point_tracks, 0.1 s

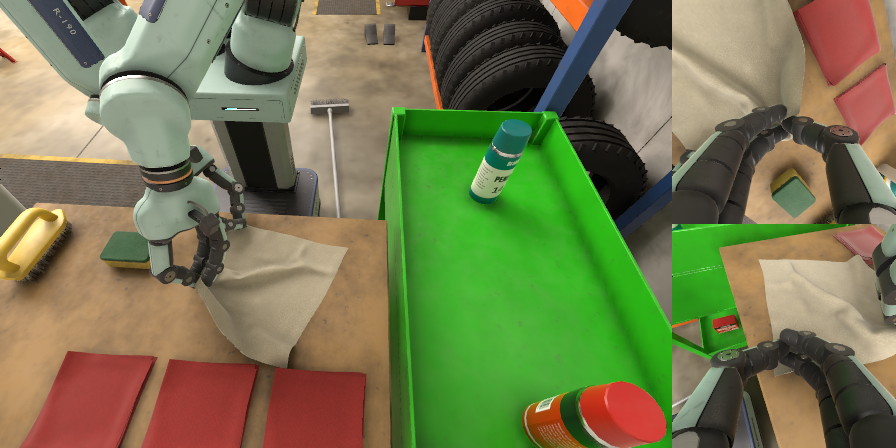R -202 -7 657, 63 70 34, -49 70 -52, 0, tips 0 -4 173, 15 4 176, -15 3 175. L -229 82 532, -6 79 61, -55 49 -68, 0, tips 0 9 176, 15 -5 179, -15 -4 179. Camera 1345, -2 -60 -80
0: (189.9, 175.6, 0.616)
1: (239.2, 216.1, 0.662)
2: (232.8, 222.9, 0.652)
3: (0.000, -0.004, 0.173)
4: (0.015, 0.004, 0.176)
5: (-0.015, 0.003, 0.175)
10: (179.3, 214.2, 0.459)
11: (191.3, 276.2, 0.526)
12: (201.5, 269.1, 0.539)
13: (0.000, 0.009, 0.176)
14: (0.015, -0.005, 0.179)
15: (-0.015, -0.004, 0.179)

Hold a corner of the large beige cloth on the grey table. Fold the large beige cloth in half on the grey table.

0: (191.5, 177.5, 0.622)
1: (240.2, 217.4, 0.669)
2: (233.9, 224.2, 0.659)
3: (0.000, 0.017, 0.161)
4: (0.015, -0.014, 0.167)
5: (-0.015, -0.015, 0.167)
10: (185.2, 200.5, 0.463)
11: (194.6, 266.0, 0.525)
12: (203.7, 258.9, 0.540)
13: (0.000, -0.018, 0.161)
14: (0.015, 0.018, 0.166)
15: (-0.015, 0.019, 0.166)
